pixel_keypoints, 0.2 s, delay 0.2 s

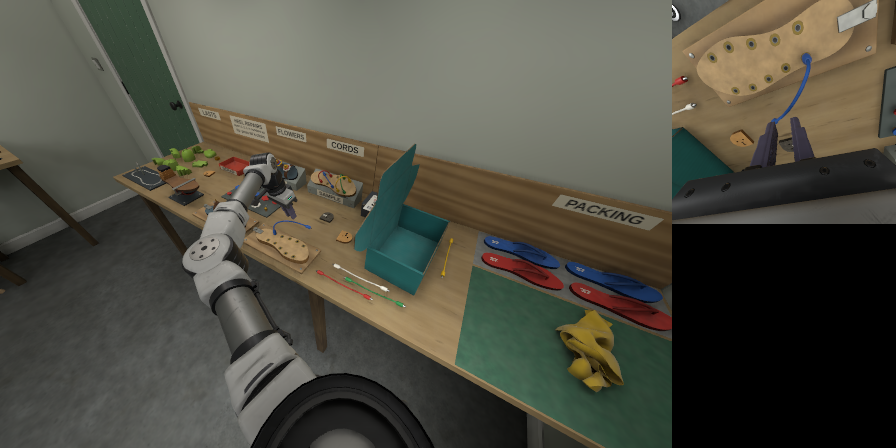R -171 -37 846, 22 64 73, -76 -36 55, 20. Base. Camera 663, 0 -74 -67

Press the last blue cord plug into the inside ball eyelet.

R454444521465487510462477517
